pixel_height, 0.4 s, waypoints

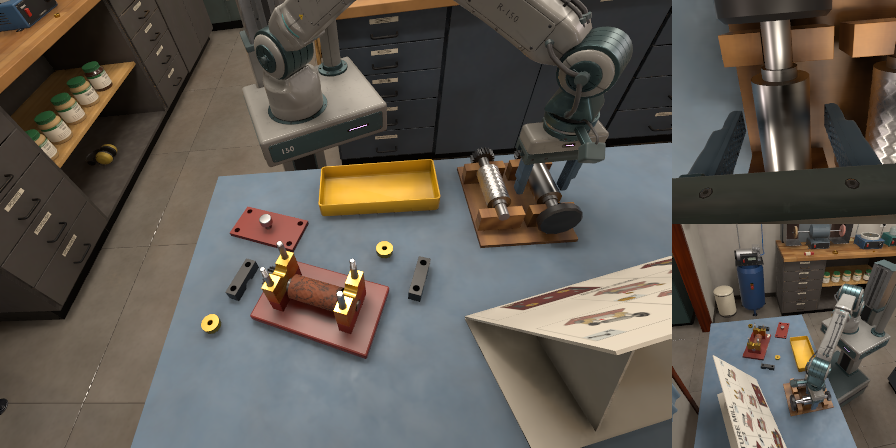R 307 504 462, 0 100 -1, -100 0 -1, 64. Camera 548, -10 77 63, 99 12 0

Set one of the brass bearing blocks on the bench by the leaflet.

R550152124500496500500
